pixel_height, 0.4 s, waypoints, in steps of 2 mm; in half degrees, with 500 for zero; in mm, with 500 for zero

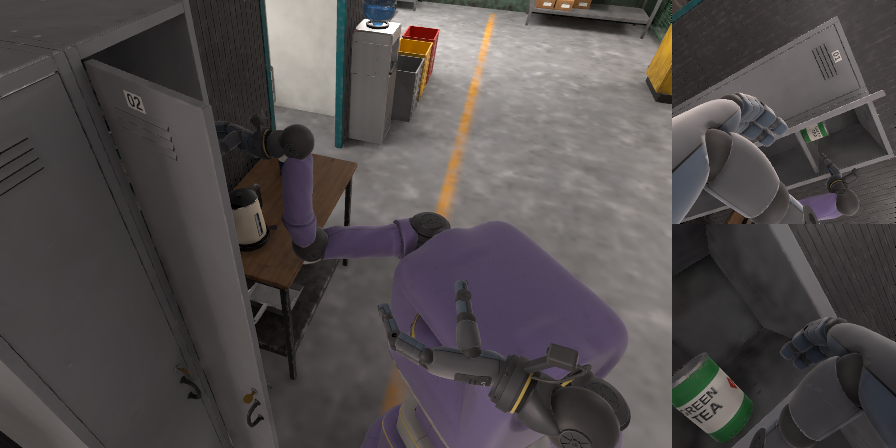R -269 473 755, -89 28 -36, -38 0 93, 83, tips 16 -11 104, 26 92 107, 7 92 107. L 119 426 324, -28 -17 94, 94 -26 24, 83, tips 17 11 104, 26 -92 107, 7 -92 107. Camera 2018, 1 67 74, 100 -2 0

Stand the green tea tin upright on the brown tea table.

R146150776499500501500t500500500i500500500m500500500 L423302796
